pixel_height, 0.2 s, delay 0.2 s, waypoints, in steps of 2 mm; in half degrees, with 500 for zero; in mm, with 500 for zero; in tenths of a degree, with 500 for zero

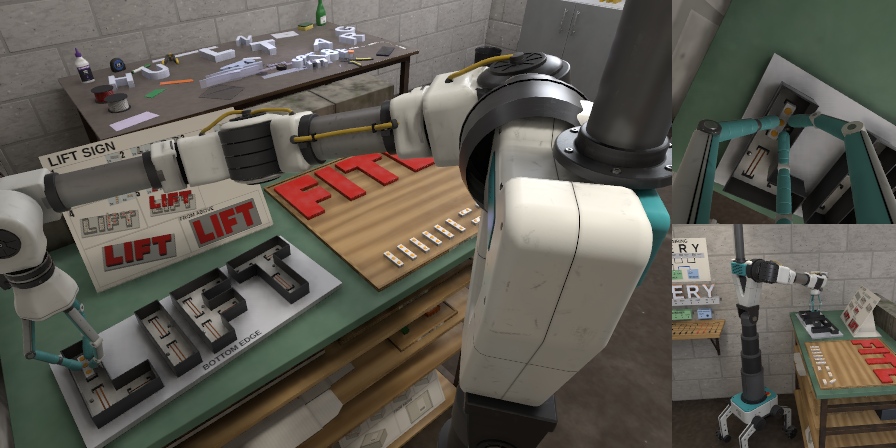R -457 649 482, 0 100 0, 75 -1 66, 13, tips 0 -13 199, 11 6 199, -12 6 199. Base. Camera 1549, -2 60 80, 100 3 0

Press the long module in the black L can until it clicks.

R083357452500500500493t500507500i496498500m500501500 B500500500
